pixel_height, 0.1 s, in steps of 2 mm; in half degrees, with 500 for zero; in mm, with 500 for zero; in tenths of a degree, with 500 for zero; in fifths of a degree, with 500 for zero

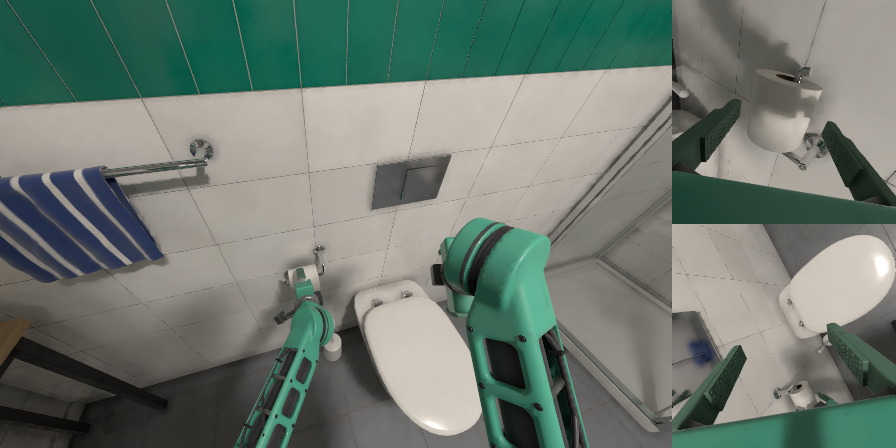R 229 392 265, 26 84 48, -1 50 -87, 104. L -109 659 417, -22 57 79, -15 -82 55, 104. Base. Head 0 42. Camera 1389, 0 67 74, 100 0 0

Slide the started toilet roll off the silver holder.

L302286364 B500500500 E500500
